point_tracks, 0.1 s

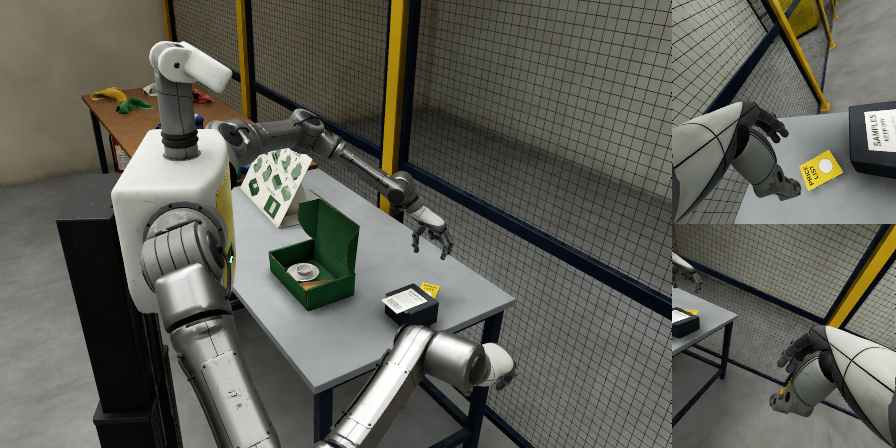R 274 305 1083, 0 69 72, 85 -38 36, 43, tips 14 21 134, 25 80 135, 6 80 135, -12 81 132. L 295 87 1765, 0 88 47, -94 -15 30, 70, tips 12 -8 134, 26 -94 136, 7 -93 135, -11 -44 72. Base. Camera 1063, 2 -88 -48
0: (489.4, 348.3, 0.996)
1: (464.6, 389.0, 1.071)
2: (489.2, 373.3, 1.094)
3: (0.014, 0.021, 0.134)
4: (0.025, 0.080, 0.135)
5: (0.006, 0.080, 0.135)
6: (-0.012, 0.081, 0.132)
10: (431.8, 216.8, 1.709)
11: (414.9, 248.4, 1.778)
12: (443.1, 253.2, 1.751)
13: (0.012, -0.008, 0.134)
14: (0.026, -0.094, 0.136)
15: (0.007, -0.093, 0.135)
16: (-0.011, -0.044, 0.072)
base: (0.000, 0.000, 0.000)

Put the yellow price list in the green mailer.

0: (489.4, 348.5, 0.996)
1: (464.5, 389.1, 1.071)
2: (489.2, 373.3, 1.094)
3: (0.013, 0.022, 0.134)
10: (430.1, 232.7, 1.734)
11: (413.5, 263.1, 1.804)
12: (441.3, 268.1, 1.777)
13: (0.011, -0.008, 0.134)
14: (0.025, -0.094, 0.135)
15: (0.006, -0.093, 0.135)
